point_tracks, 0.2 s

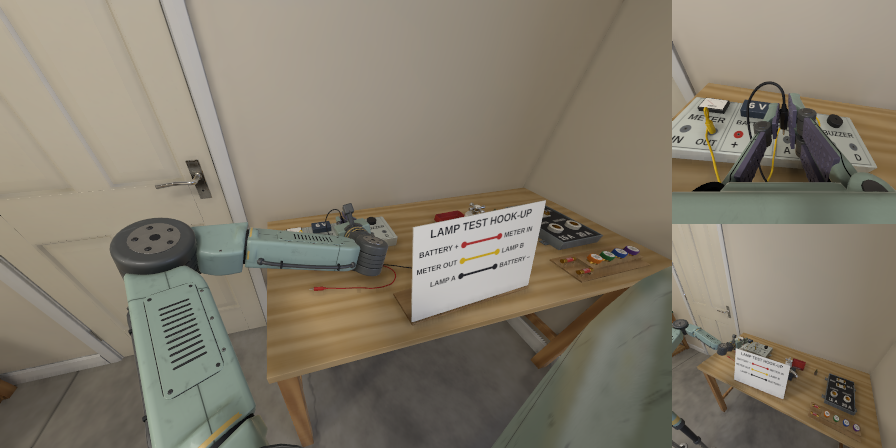R 20 -13 704, -20 -32 92, 95 -28 11, 11. Base. Head -33 36. Camera 552, 0 -81 -59
0: (351.9, 232.6, 0.593)
1: (336.8, 220.1, 0.702)
2: (346.1, 217.4, 0.706)
base: (0.000, 0.000, 0.000)
head: (-0.575, 0.628)

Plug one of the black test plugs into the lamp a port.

0: (355.7, 246.5, 0.622)
1: (342.6, 226.9, 0.725)
2: (348.6, 225.9, 0.728)
